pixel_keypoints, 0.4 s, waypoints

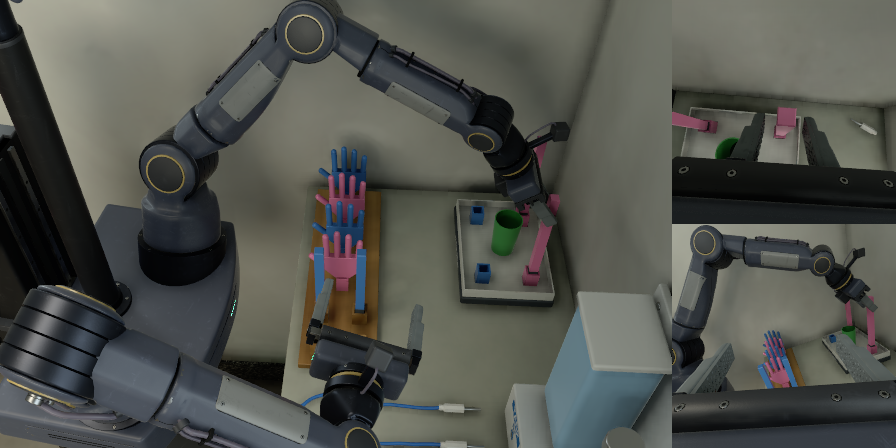R 46 102 925, 18 -67 72, 96 28 2, 110. L 366 -26 1242, 58 58 57, -6 73 -68, 40. Base. Camera 1112, -1 -68 -73

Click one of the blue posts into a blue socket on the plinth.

R520730500487595500582637500 L599389473634476475631439476 B500500500
